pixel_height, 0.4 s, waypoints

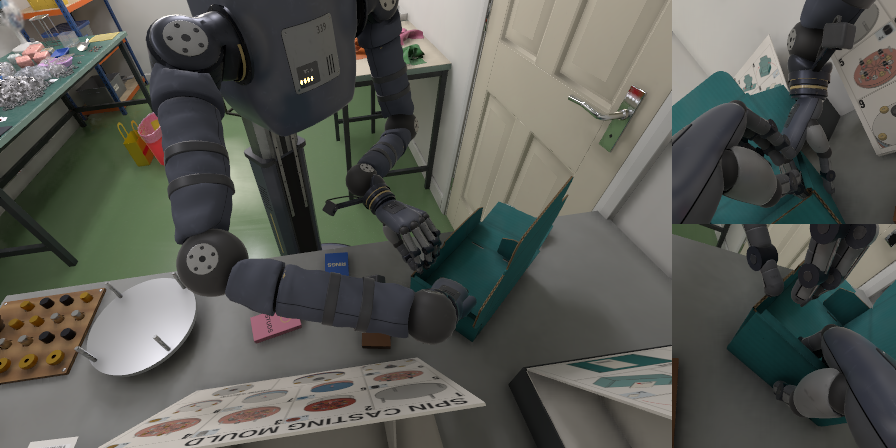R 152 611 324, 4 100 5, 60 -6 80, 5, tips 15 49 122, 21 70 124, 5 69 124, -13 67 120, -27 71 109. L 113 522 385, 35 72 -59, -37 69 62, 12, tips 15 -34 124, 21 -61 126, 4 -61 125, -13 -61 122, -27 -63 109. Base. Camera 634, -6 71 70, 100 9 0

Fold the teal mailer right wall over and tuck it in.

R435314019500499501495t501517491i500484495m500495499r500498499l500500500 L421273101501500500501t500502500i501500500m500500500r500500500l500500500 B500500500
